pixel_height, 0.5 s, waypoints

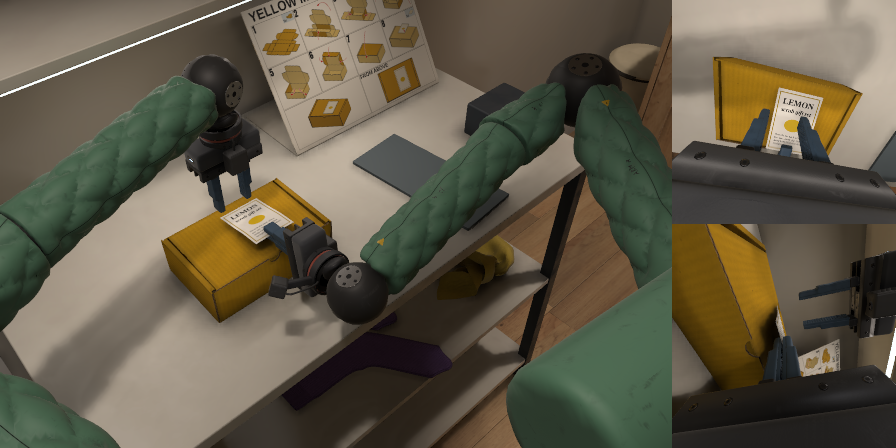R -126 744 760, -64 14 75, -9 -99 10, 0. L -192 706 806, 0 100 -1, 76 0 65, 40. Camera 841, -2 69 72, 100 3 0

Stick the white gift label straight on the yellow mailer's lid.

R273231095500500500501 L238193120501500500500
